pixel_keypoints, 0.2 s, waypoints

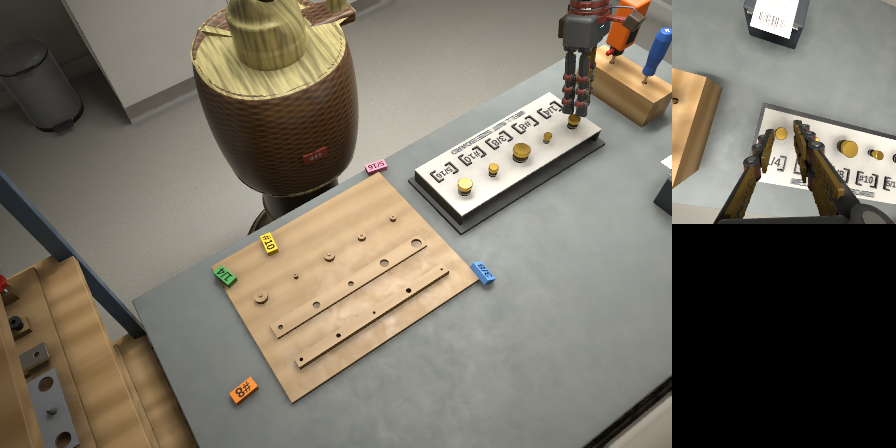R 484 -245 1074, 19 77 61, -67 55 -50, 31. Base. Camera 891, -9 -57 -81

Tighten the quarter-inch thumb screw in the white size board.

R754237489746308503737328504 B500500500
